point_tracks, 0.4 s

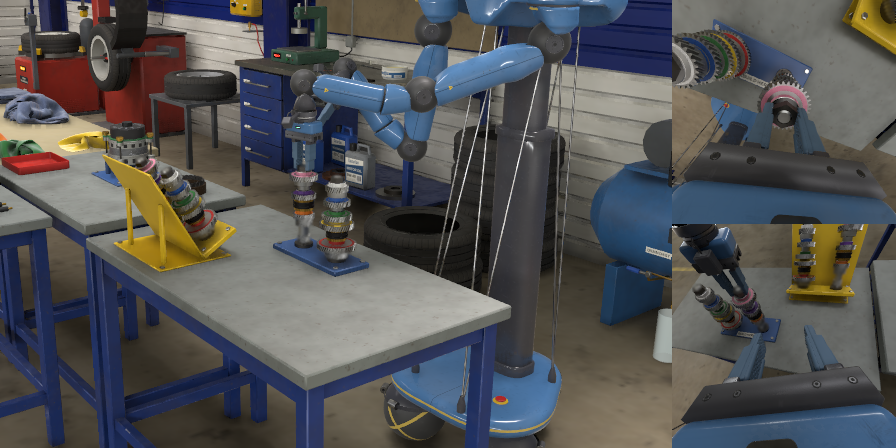R -71 -314 2632, -45 76 -48, -84 -17 52, 55. L -88 -164 2419, -1 95 30, -78 -19 59, 31. Base. Camera 815, 1 -95 -30
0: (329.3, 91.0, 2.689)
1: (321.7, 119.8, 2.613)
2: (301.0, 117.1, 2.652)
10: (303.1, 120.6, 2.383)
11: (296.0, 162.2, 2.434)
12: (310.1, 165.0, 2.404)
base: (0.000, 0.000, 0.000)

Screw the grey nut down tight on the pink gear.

0: (329.4, 91.0, 2.689)
1: (321.8, 119.7, 2.612)
2: (301.0, 117.0, 2.652)
10: (302.9, 120.7, 2.384)
11: (301.3, 162.0, 2.439)
12: (304.6, 165.5, 2.400)
